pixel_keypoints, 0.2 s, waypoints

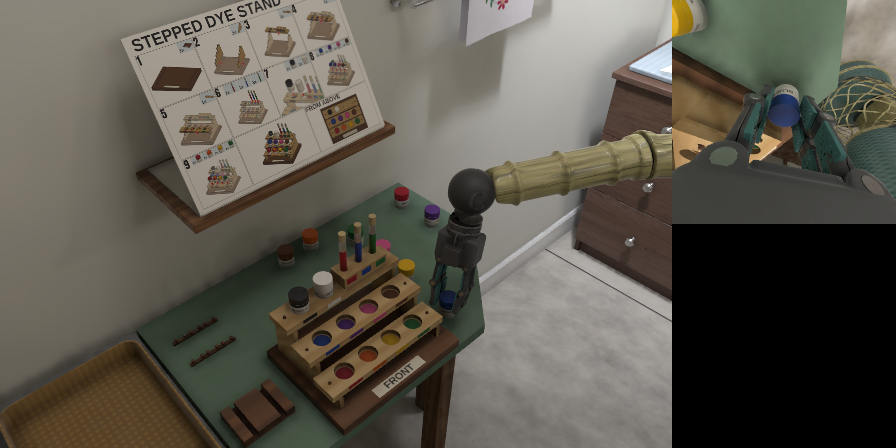R 227 146 1250, -10 89 44, 84 32 -45, 35. Base. Camera 976, -4 -77 -63

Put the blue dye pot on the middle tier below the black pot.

R619514476598588476622600480 B500500500
